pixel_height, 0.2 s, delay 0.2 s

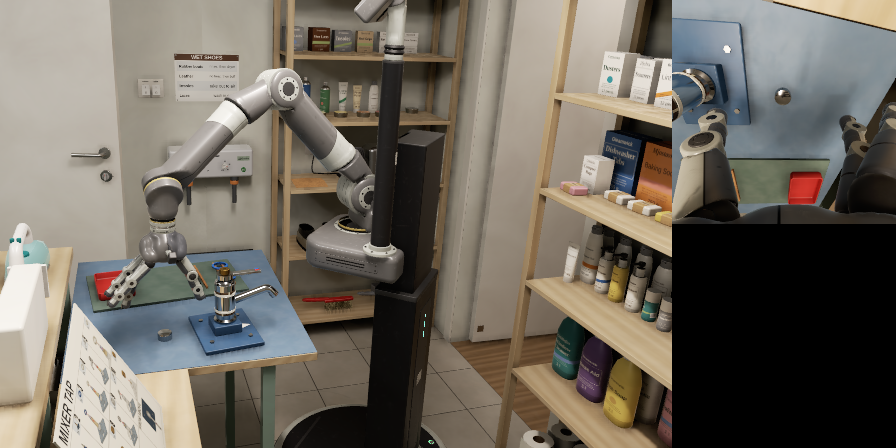R -398 715 1448, -3 100 -2, -91 -3 -41, 152, tips 0 -91 177, 30 124 157, 0 90 179, -30 124 157. Base. Camera 834, 2 33 94, 100 -5 0

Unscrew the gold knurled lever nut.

R163281156500515500483t500511500i500500500m500487500r500500500 B500500500
